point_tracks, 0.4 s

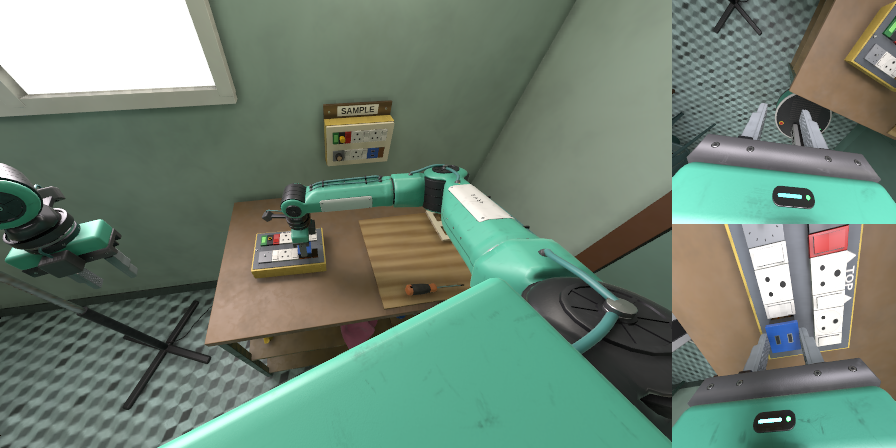R -108 76 750, 0 66 75, -11 -75 66, 43. L -434 101 436, -1 66 75, 92 -30 27, 48. Base. Head -24 49. Camera 713, 0 -66 -75
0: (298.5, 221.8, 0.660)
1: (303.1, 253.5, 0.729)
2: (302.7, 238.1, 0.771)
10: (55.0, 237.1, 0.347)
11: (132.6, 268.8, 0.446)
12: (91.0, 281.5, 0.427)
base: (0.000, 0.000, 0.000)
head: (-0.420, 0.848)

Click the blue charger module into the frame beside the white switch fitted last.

0: (299.6, 227.9, 0.681)
1: (304.0, 257.0, 0.753)
2: (303.5, 244.1, 0.788)
head: (-0.418, 0.849)
